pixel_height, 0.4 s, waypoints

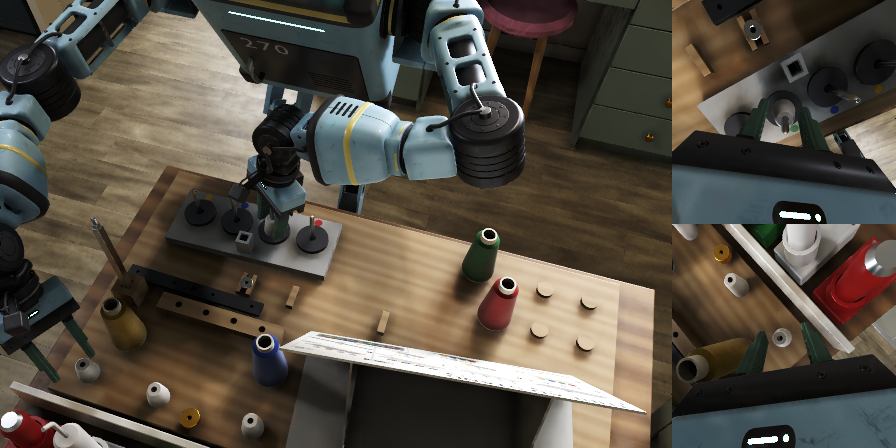R -400 890 382, 34 86 -37, -74 0 -67, 48. L -113 901 647, -16 98 -9, -56 -1 83, 42. Base. Camera 966, 0 81 58, 100 0 0

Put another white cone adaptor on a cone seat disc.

R069360077500500500500 L238232102493490508504 B500500500
